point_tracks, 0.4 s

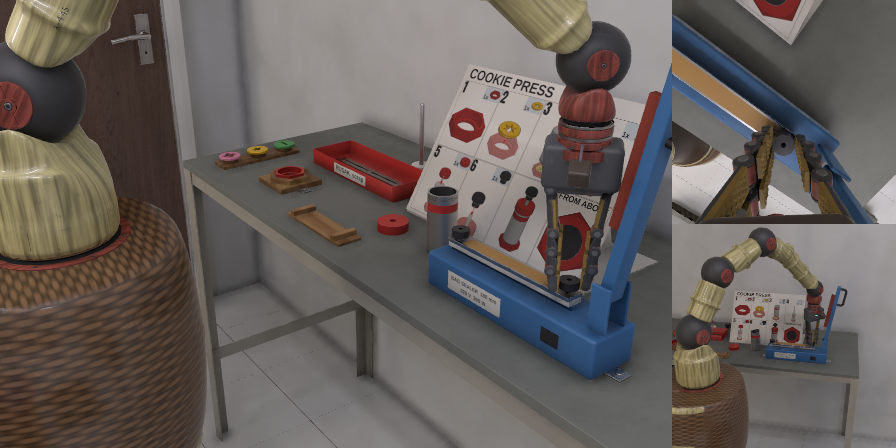R 305 63 963, 4 91 40, 95 9 -29, 25. Base. Camera 1385, -3 -91 -40
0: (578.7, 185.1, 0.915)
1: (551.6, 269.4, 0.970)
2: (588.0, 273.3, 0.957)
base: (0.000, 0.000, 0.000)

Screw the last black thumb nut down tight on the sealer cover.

0: (578.3, 185.0, 0.915)
1: (559.7, 265.6, 0.979)
2: (578.9, 277.2, 0.948)
